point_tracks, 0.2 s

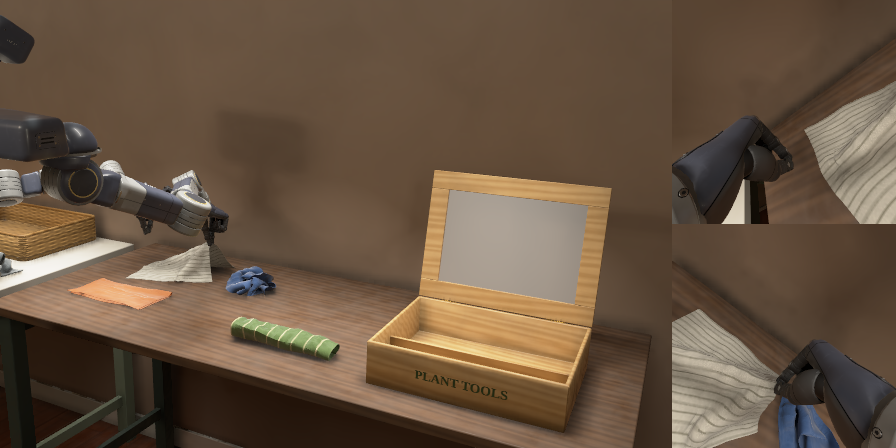R -386 51 2157, 1 95 31, 45 -28 85, 0, tips 15 40 125, 17 51 125, 6 45 63, -10 43 56, -22 41 51. L -612 18 2266, 1 95 30, -45 28 -85, 0, tips 14 -40 125, 17 -50 125, 6 -44 67, -10 -42 59, -22 -41 54. Base. Camera 1538, 2 -97 -25
0: (207.9, 202.4, 2.120)
1: (208.4, 240.6, 2.149)
2: (212.2, 238.7, 2.166)
3: (0.015, 0.040, 0.125)
4: (0.017, 0.051, 0.125)
5: (0.006, 0.045, 0.063)
6: (-0.010, 0.043, 0.056)
7: (-0.022, 0.041, 0.051)
10: (143.3, 192.8, 2.229)
11: (144.6, 229.3, 2.257)
12: (148.8, 227.6, 2.274)
13: (0.014, -0.040, 0.125)
14: (0.017, -0.050, 0.125)
15: (0.006, -0.044, 0.067)
16: (-0.010, -0.042, 0.059)
17: (-0.022, -0.041, 0.054)
base: (0.000, 0.000, 0.000)

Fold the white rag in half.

0: (209.2, 194.7, 2.121)
1: (209.9, 233.0, 2.150)
2: (213.8, 231.1, 2.167)
3: (0.017, 0.061, 0.117)
4: (0.021, 0.031, 0.117)
6: (-0.010, 0.042, 0.056)
7: (-0.021, 0.041, 0.052)
10: (145.0, 185.8, 2.231)
11: (146.3, 222.3, 2.260)
12: (150.5, 220.5, 2.277)
13: (0.015, -0.042, 0.124)
14: (0.017, -0.052, 0.125)
15: (0.006, -0.044, 0.072)
16: (-0.010, -0.040, 0.064)
17: (-0.021, -0.039, 0.058)
